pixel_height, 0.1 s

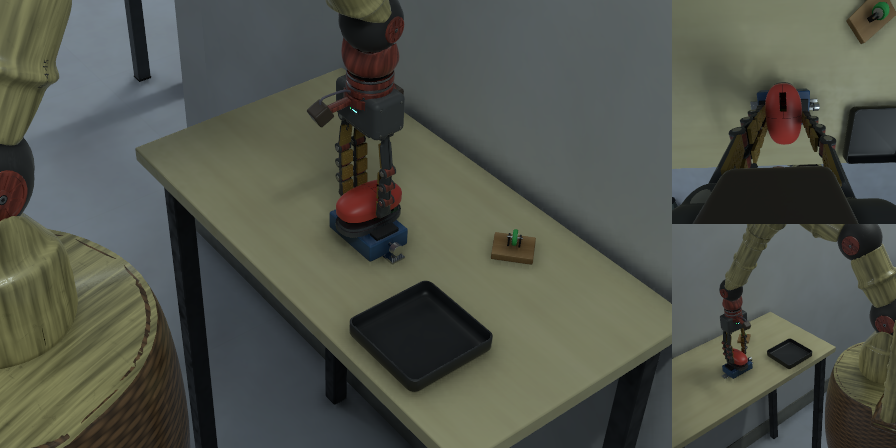R 48 980 1258, 1 100 1, 59 0 -80, 57. Camera 1063, 0 64 77, 100 0 0

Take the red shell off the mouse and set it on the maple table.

R363173108500500500488
